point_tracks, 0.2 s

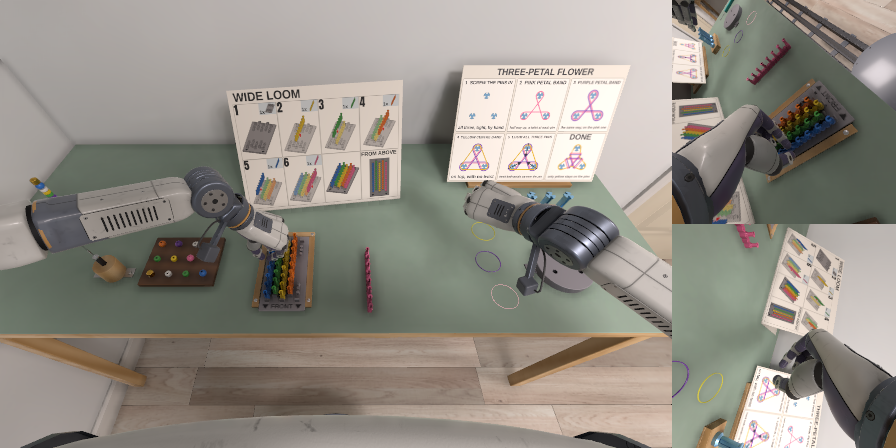R 313 -39 646, 33 -19 92, -91 -34 25, 5, tips 15 33 124, 16 61 125, 6 44 74, -10 40 66, -22 39 60. L -153 74 681, -20 53 82, -98 -12 -16, 0, tips 15 -33 124, 17 -50 122, 7 -43 74, -10 -40 65, -21 -39 60. Base. Head 0 53. Camera 633, 0 -61 -80
0: (488.9, 214.2, 0.535)
1: (486.9, 206.7, 0.643)
2: (475.1, 203.0, 0.649)
3: (0.015, 0.033, 0.124)
4: (0.016, 0.061, 0.125)
5: (0.006, 0.044, 0.074)
6: (-0.010, 0.040, 0.066)
7: (-0.022, 0.039, 0.060)
10: (268.1, 228.2, 0.582)
11: (262.8, 255.1, 0.680)
12: (271.8, 256.0, 0.683)
13: (0.015, -0.033, 0.124)
14: (0.017, -0.050, 0.122)
15: (0.007, -0.043, 0.074)
16: (-0.010, -0.040, 0.065)
17: (-0.021, -0.039, 0.060)
base: (0.000, 0.000, 0.000)
head: (0.000, 0.921)

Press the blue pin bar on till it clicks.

0: (488.0, 213.6, 0.537)
1: (486.3, 206.3, 0.644)
2: (474.3, 202.6, 0.651)
3: (0.015, 0.032, 0.124)
4: (0.015, 0.061, 0.126)
7: (-0.021, 0.039, 0.059)
10: (267.7, 231.3, 0.590)
11: (260.3, 257.6, 0.686)
12: (272.7, 258.9, 0.690)
13: (0.014, -0.033, 0.124)
14: (0.014, -0.068, 0.127)
15: (0.007, -0.043, 0.075)
17: (-0.021, -0.039, 0.059)
